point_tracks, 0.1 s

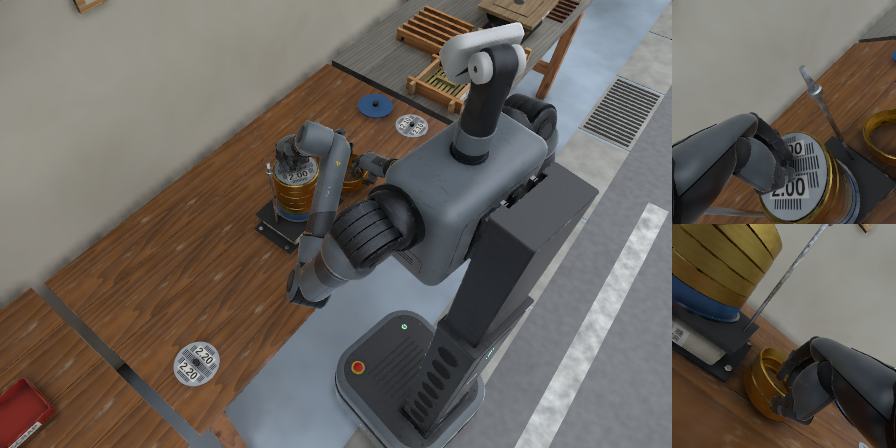R 79 -151 1589, -27 32 91, -70 -71 5, 23, tips 17 27 123, 25 66 125, 6 66 124, -14 66 121. L -110 -166 1389, 0 57 82, 66 62 -43, 9, tips 16 -35 123, 25 -58 124, 6 -62 125, -13 -55 121. Base. Camera 1274, 0 -58 -82
0: (372.1, 159.6, 1.480)
1: (364.3, 180.7, 1.588)
2: (355.0, 171.3, 1.590)
3: (0.017, 0.027, 0.123)
4: (0.025, 0.066, 0.125)
5: (0.006, 0.066, 0.124)
6: (-0.014, 0.066, 0.121)
10: (292.8, 132.8, 1.290)
11: (299.1, 166.5, 1.383)
12: (292.7, 160.7, 1.395)
13: (0.016, -0.035, 0.123)
14: (0.025, -0.058, 0.124)
15: (0.006, -0.062, 0.125)
16: (-0.013, -0.055, 0.121)
base: (0.000, 0.000, 0.000)

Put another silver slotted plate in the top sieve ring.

0: (371.8, 162.4, 1.489)
1: (364.0, 183.2, 1.598)
2: (354.7, 173.8, 1.600)
4: (0.025, 0.067, 0.125)
6: (-0.014, 0.067, 0.121)
10: (293.4, 137.0, 1.302)
11: (298.6, 169.2, 1.397)
12: (294.1, 165.2, 1.405)
13: (0.019, -0.052, 0.117)
14: (0.024, -0.049, 0.121)
15: (0.006, -0.054, 0.121)
16: (-0.014, -0.055, 0.121)
